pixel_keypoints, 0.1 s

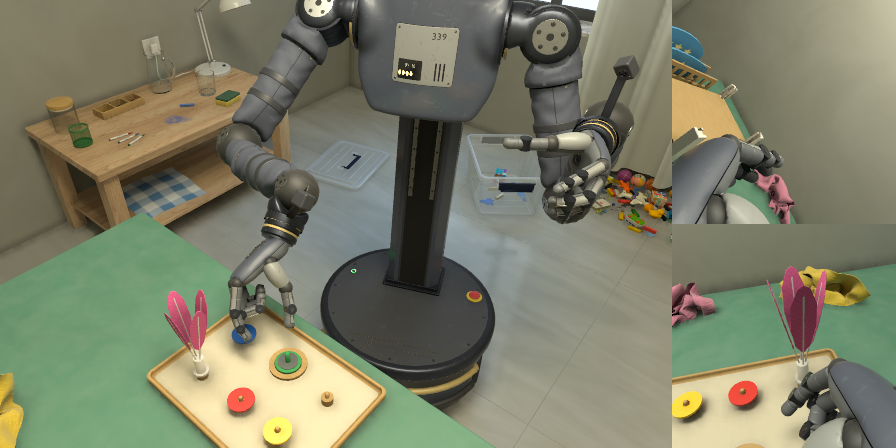R -106 158 823, 26 96 -4, -93 24 -29, 34, tips 15 13 124, 15 80 125, 7 44 74, -10 40 66, -21 39 60. L 256 -73 688, -96 13 -24, -27 -63 73, 96, tips 15 12 123, 21 -106 124, 4 -106 125, -13 -107 122, -28 -104 102. Camera 1446, -1 -80 -61

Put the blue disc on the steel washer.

R395529512432631517403646516t500500500i500500500m500500500r500500500l500500499 L774399500
